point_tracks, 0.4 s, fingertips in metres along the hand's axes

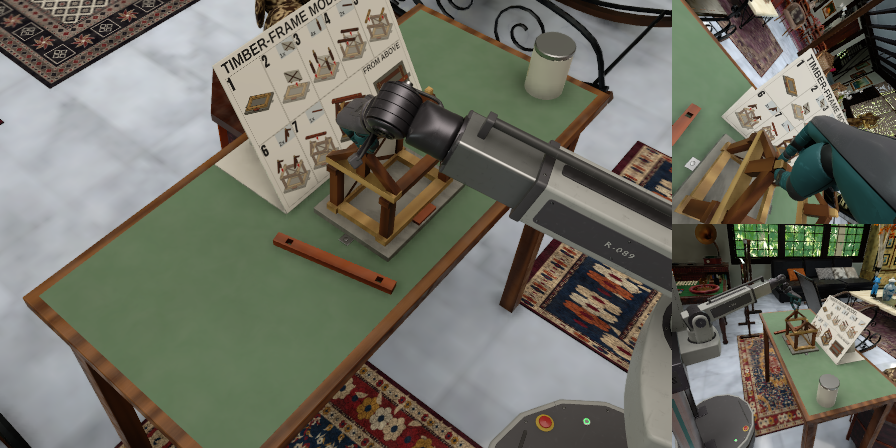R 52 -139 1339, 24 43 87, -66 -58 47, 0, tips 12 40 121, 16 61 122, 7 32 70, -8 29 64, -17 31 57. Base. Camera 1188, 0 -63 -78
0: (348.9, 108.2, 1.235)
1: (367.8, 148.6, 1.335)
2: (360.3, 142.7, 1.344)
3 thumb: (0.012, 0.040, 0.121)
4 index: (0.016, 0.061, 0.122)
5 middle: (0.007, 0.032, 0.070)
6 ring: (-0.008, 0.029, 0.064)
7 little: (-0.017, 0.031, 0.057)
base: (0.000, 0.000, 0.000)

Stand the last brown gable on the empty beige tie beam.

0: (348.1, 105.0, 1.230)
1: (367.4, 146.0, 1.329)
2: (359.8, 140.1, 1.339)
3 thumb: (0.012, 0.038, 0.122)
4 index: (0.016, 0.064, 0.122)
6 ring: (-0.008, 0.030, 0.064)
7 little: (-0.017, 0.032, 0.057)
